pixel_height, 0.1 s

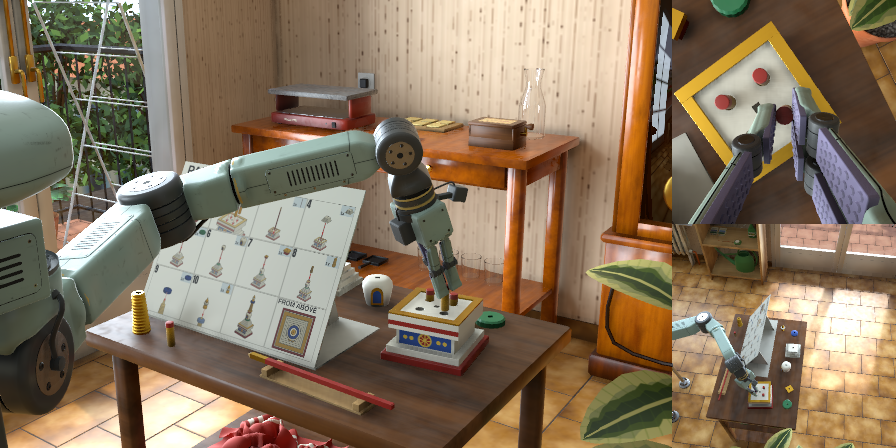R 161 469 1216, 31 93 19, 45 4 -89, 12. Base. Camera 606, -1 29 96, 100 2 0

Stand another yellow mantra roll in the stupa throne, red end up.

R441282133500500500488 B500500500
